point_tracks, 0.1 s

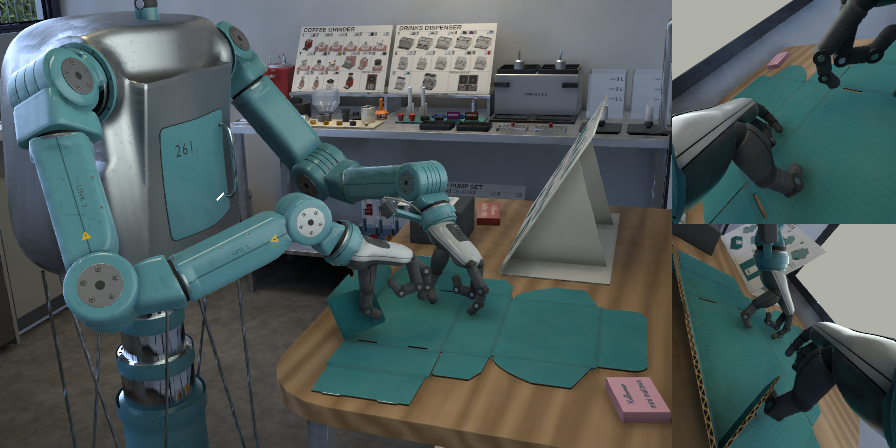R 98 125 1179, 27 89 36, 92 -35 18, 40, tips 15 9 116, 15 84 116, 6 43 74. L 190 135 1272, -13 99 11, -75 -17 65, 39, tips 15 -10 114, 15 -84 116, 6 -43 74. Base. Camera 539, -5 -95 -31
0: (379.4, 235.2, 1.136)
1: (381.4, 312.5, 1.174)
2: (417.1, 297.8, 1.185)
3: (0.015, 0.009, 0.116)
4: (0.015, 0.084, 0.116)
5: (0.006, 0.043, 0.074)
10: (461.1, 233.6, 1.259)
11: (435.8, 301.4, 1.291)
12: (465.9, 309.9, 1.253)
13: (0.015, -0.010, 0.114)
14: (0.015, -0.084, 0.116)
15: (0.006, -0.043, 0.074)
base: (0.000, 0.000, 0.000)

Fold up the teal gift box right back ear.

0: (362.6, 235.4, 1.103)
1: (374.0, 312.6, 1.146)
2: (407.3, 292.4, 1.159)
3: (0.015, 0.009, 0.115)
5: (0.006, 0.044, 0.075)
10: (460.6, 242.6, 1.265)
11: (435.9, 309.9, 1.296)
12: (464.1, 318.3, 1.261)
13: (0.013, -0.014, 0.115)
14: (0.015, -0.086, 0.117)
